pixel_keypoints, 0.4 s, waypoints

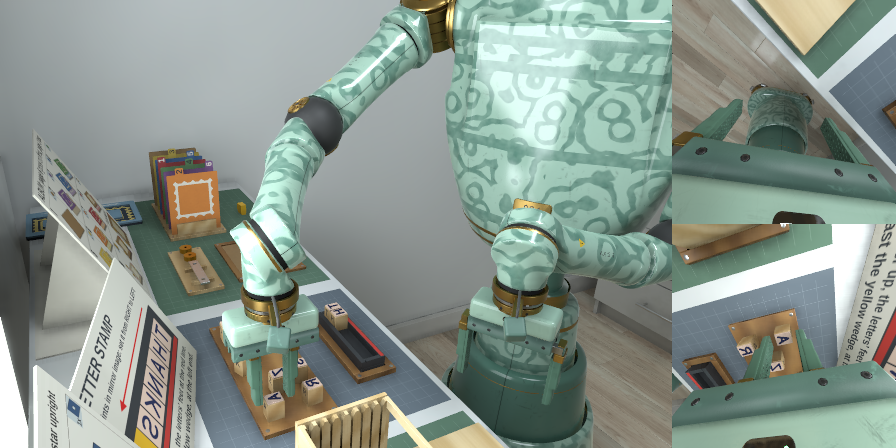R -82 216 722, -2 92 38, -90 15 -41, 33. L 237 216 777, -2 92 39, -84 -23 49, 110. Base. Camera 1315, 2 -92 -39

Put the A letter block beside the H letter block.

R434643509455751508417767508 L679618500 B500500500
